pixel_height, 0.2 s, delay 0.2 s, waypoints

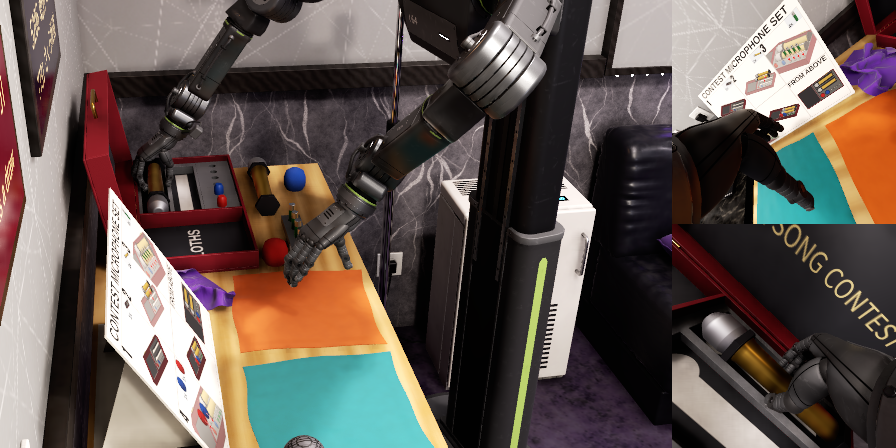R -372 871 1798, 5 100 -5, -94 4 -33, 37, tips 13 14 105, 18 65 105, 4 62 105, -11 66 102, -23 67 92. L -5 733 1221, 0 100 0, 92 0 39, 81, tips 13 10 103, 18 -89 104, 3 -90 105, -11 -90 102, -24 -88 86. Base. Camera 911, 1 47 88, 100 -3 0

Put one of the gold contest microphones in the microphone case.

R154175060500500499512t500499500i500501500m499520500r500501500l500502500 L317269177 B501500500
